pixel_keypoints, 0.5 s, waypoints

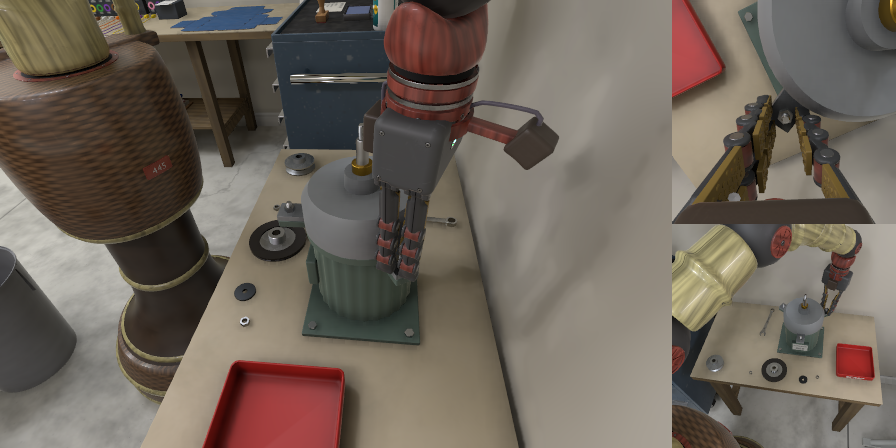R 75 31 401, 3 70 71, 49 -63 60, 22. Camera 1191, -6 -75 -66

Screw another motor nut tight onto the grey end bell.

R581399481574554485561517486
